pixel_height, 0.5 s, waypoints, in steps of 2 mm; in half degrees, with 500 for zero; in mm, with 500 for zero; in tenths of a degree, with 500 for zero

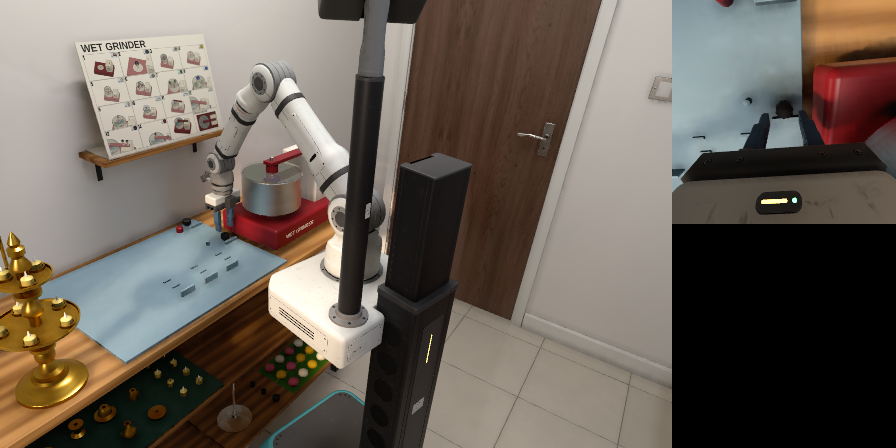R -325 766 1433, 0 100 0, 57 0 82, 41. Base. Camera 1611, 3 46 89, 100 -6 0

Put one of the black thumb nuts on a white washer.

R224234404500500501500 B500500500
